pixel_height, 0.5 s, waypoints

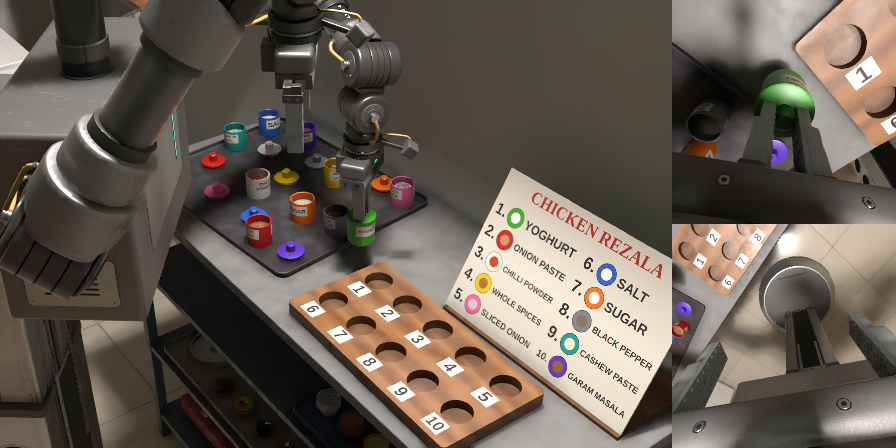R -52 611 1160, 0 100 0, -4 0 -100, 110. L 42 977 1509, 0 100 0, -35 0 -94, 16. Base. Camera 1110, 0 56 83, 100 0 0

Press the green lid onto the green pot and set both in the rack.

R298120498500500500500 L378236125500500500484 B500500500
